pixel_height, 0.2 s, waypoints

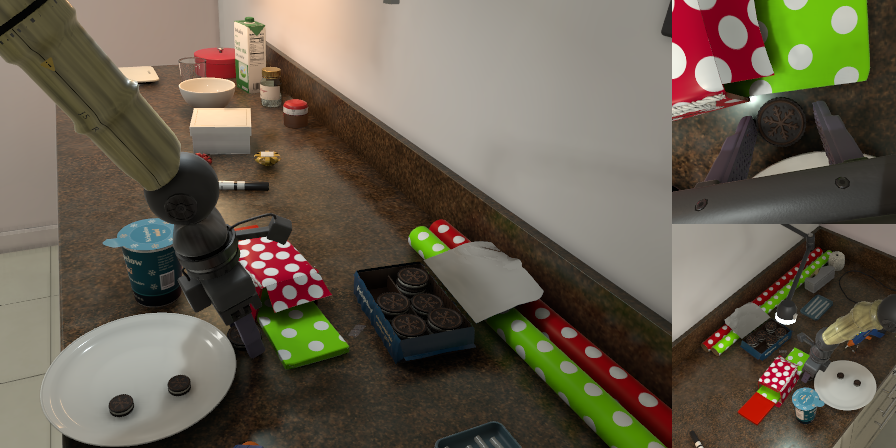R -95 480 576, 24 96 14, 51 0 -86, 54. Camera 496, 2 48 88, 100 -4 0

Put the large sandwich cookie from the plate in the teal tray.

R243330016
